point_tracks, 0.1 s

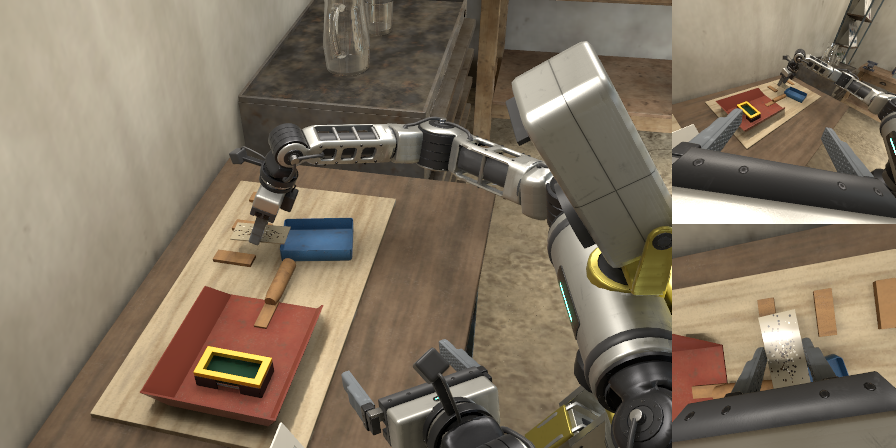R -148 9 1424, -31 70 64, 19 -61 77, 50. L 72 161 828, -34 -29 89, 93 -25 27, 110. Base. Camera 960, -6 -78 -62
0: (274.7, 181.7, 1.347)
1: (253.7, 238.9, 1.398)
2: (263.4, 216.6, 1.451)
10: (449.9, 423.8, 0.721)
11: (450.2, 349.5, 0.846)
12: (345.3, 384.5, 0.811)
base: (0.000, 0.000, 0.000)

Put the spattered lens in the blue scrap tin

0: (300.4, 176.5, 1.355)
1: (280.4, 233.0, 1.407)
2: (286.1, 213.9, 1.453)
10: (449.9, 423.8, 0.721)
11: (450.1, 349.5, 0.846)
12: (345.3, 384.6, 0.811)
